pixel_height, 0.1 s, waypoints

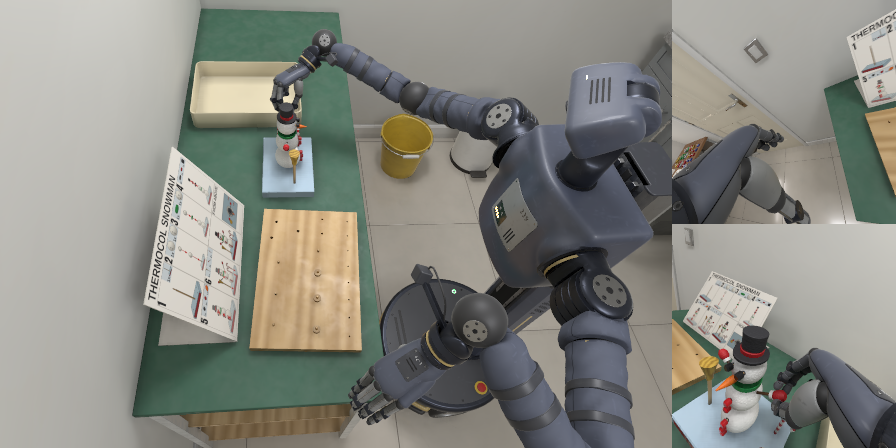R -82 901 979, -8 89 -44, -91 -25 -33, 11, tips 15 30 124, 24 56 125, 7 58 125, -10 42 58, -22 42 52. L 138 740 169, 0 100 0, 88 0 48, 96, tips 15 12 123, 21 -106 124, 4 -106 125, -13 -107 122, -28 -104 102. Base. Camera 1090, 6 84 54, 100 -7 0

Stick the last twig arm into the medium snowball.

R285109188500498500489t500508498i499499500m499494497r500500500l500500500 L384379349 B500500500
